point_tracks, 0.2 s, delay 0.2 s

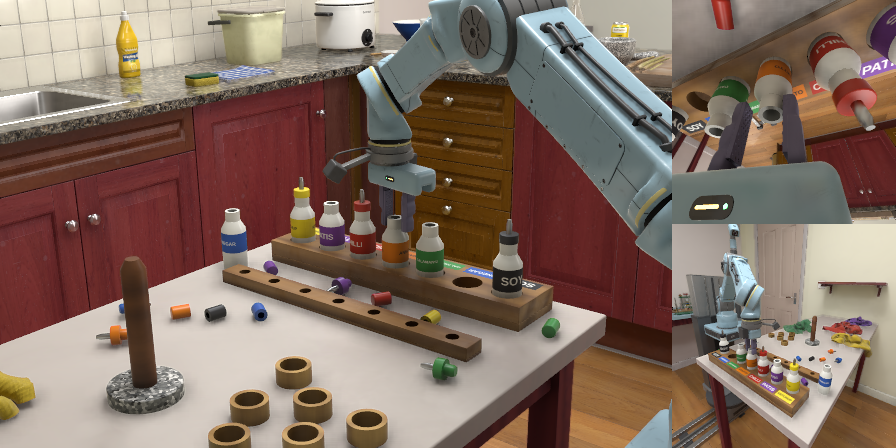R 81 -10 1313, 2 95 32, -63 -24 74, 33. Camera 506, -3 -95 -31
0: (388.5, 138.3, 1.274)
1: (400.7, 220.4, 1.293)
2: (376.8, 212.3, 1.332)

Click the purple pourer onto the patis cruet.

0: (378.7, 133.5, 1.266)
1: (393.8, 215.6, 1.287)
2: (368.8, 207.2, 1.327)
